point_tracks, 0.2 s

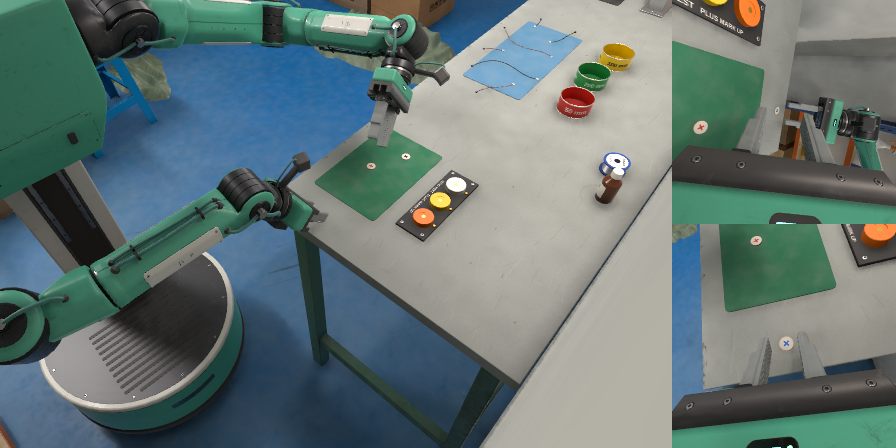R -43 -27 982, 50 9 86, 71 54 -46, 31. L 85 -173 982, -28 96 -4, -43 -16 -89, 40. Camera 1579, -3 -63 -78
0: (277.5, 201.9, 0.878)
1: (304.8, 202.9, 0.994)
2: (322.6, 216.4, 0.970)
10: (394.0, 79.0, 0.987)
11: (372.2, 131.1, 0.955)
12: (383.0, 140.8, 1.009)

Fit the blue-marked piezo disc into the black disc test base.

0: (257.3, 206.0, 0.842)
1: (289.0, 204.9, 0.956)
2: (307.0, 219.1, 0.932)
10: (379.8, 85.0, 0.966)
11: (357.8, 141.9, 0.949)
12: (373.2, 148.2, 0.999)
